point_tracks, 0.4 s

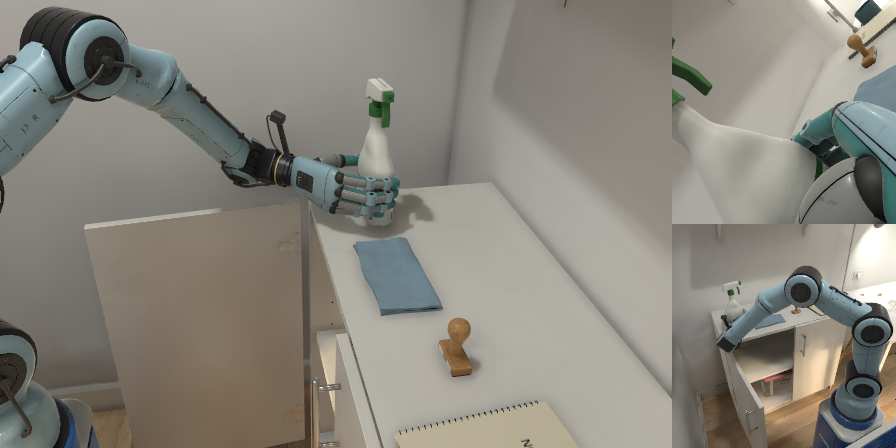R 81 -96 1197, 94 -9 32, 32 51 -80, 92, tips 18 1 148, 24 111 149, 4 111 149, -15 114 145, -33 116 126. Camera 992, 1 -85 -53
0: (317.4, 176.0, 1.158)
1: (367.3, 159.4, 1.242)
2: (389.6, 185.6, 1.152)
3: (0.018, 0.001, 0.148)
4: (0.024, 0.111, 0.149)
5: (0.004, 0.111, 0.149)
6: (-0.015, 0.114, 0.145)
7: (-0.033, 0.116, 0.126)

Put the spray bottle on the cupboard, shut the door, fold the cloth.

0: (316.9, 181.3, 1.164)
1: (368.0, 166.2, 1.241)
2: (387.1, 189.1, 1.164)
3: (0.023, 0.048, 0.143)
4: (0.025, 0.086, 0.149)
5: (0.005, 0.097, 0.148)
6: (-0.015, 0.107, 0.146)
7: (-0.033, 0.117, 0.126)
